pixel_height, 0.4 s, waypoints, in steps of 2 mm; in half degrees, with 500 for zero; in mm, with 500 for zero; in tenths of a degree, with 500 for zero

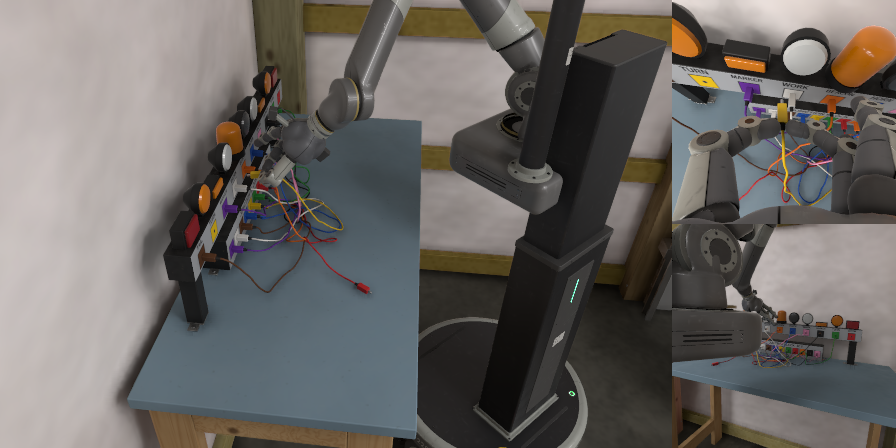R -166 700 1135, -71 70 12, 7 -9 99, 5, tips 0 -17 159, 30 96 176, 0 12 161, -30 96 176. Base. Camera 1778, 0 60 80, 100 0 0

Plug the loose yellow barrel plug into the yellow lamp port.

R254204527502504503495t500510494i500500499m500484491r500500500 B500500500
